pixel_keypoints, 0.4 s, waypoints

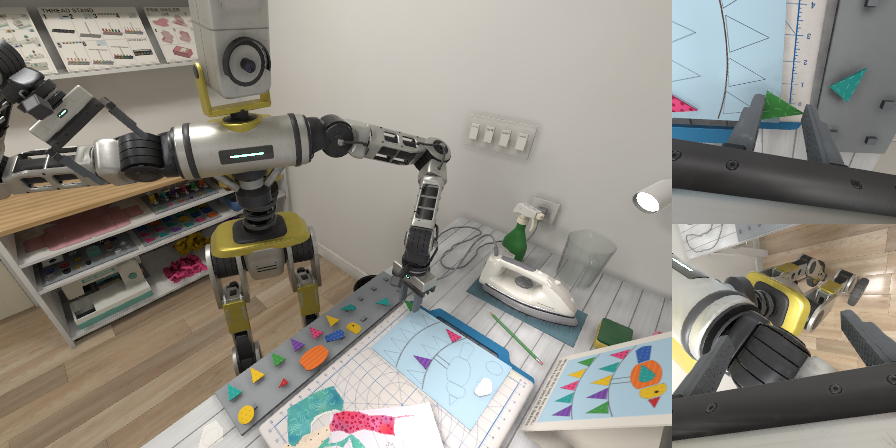R -427 -134 634, 52 56 65, -53 80 -27, 110. L 202 215 887, 1 84 55, -56 -45 70, 39. Base. Camera 1489, -2 -84 -54

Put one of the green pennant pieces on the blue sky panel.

R220324500307362500260435500 L597581486584621484598639489 B500500500
